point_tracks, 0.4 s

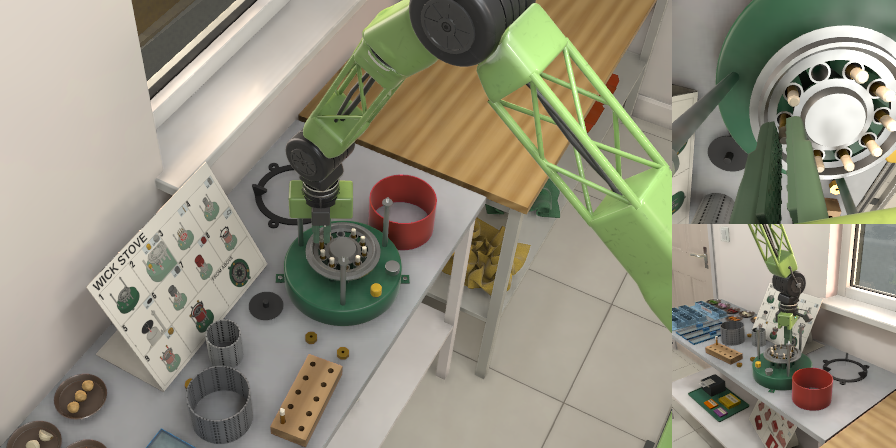R -26 31 1763, 0 66 75, 100 1 0, 7. Base. Camera 1445, 0 -66 -75
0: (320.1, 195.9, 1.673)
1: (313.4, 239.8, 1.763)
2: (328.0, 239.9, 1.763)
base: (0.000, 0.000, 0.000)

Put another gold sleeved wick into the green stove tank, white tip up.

0: (320.1, 200.6, 1.682)
1: (309.4, 244.0, 1.773)
2: (332.0, 244.2, 1.773)
